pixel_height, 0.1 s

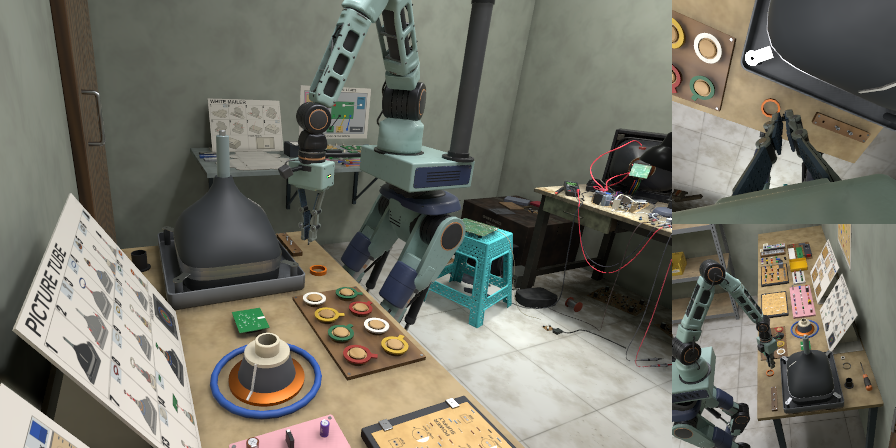R -43 387 995, 1 100 1, -88 0 47, 8. Base. Camera 480, 2 34 94, 100 -6 0

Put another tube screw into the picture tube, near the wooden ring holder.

R308232098500482500497 B500500500
